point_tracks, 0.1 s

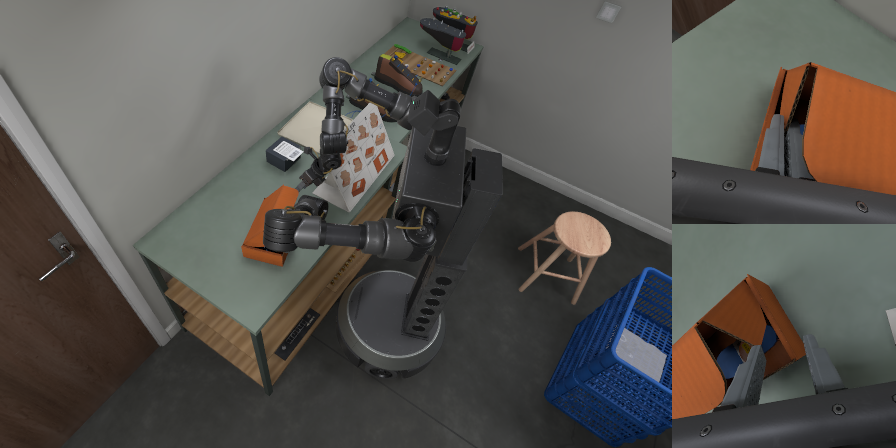R -137 -143 1698, -57 48 67, 52 -43 74, 40. L -233 62 1569, -75 23 62, 19 -82 54, 3. Base. Camera 1443, 6 -60 -80
0: (316.5, 169.5, 1.617)
1: (295.7, 189.5, 1.676)
2: (304.4, 183.8, 1.720)
10: (293.8, 232.9, 1.496)
11: (271.7, 237.5, 1.576)
12: (270.0, 242.8, 1.563)
base: (0.000, 0.000, 0.000)

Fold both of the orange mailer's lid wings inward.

0: (314.0, 163.5, 1.598)
1: (295.1, 185.4, 1.660)
2: (305.6, 181.2, 1.702)
10: (294.1, 232.5, 1.496)
11: (272.1, 236.9, 1.577)
12: (270.3, 242.7, 1.564)
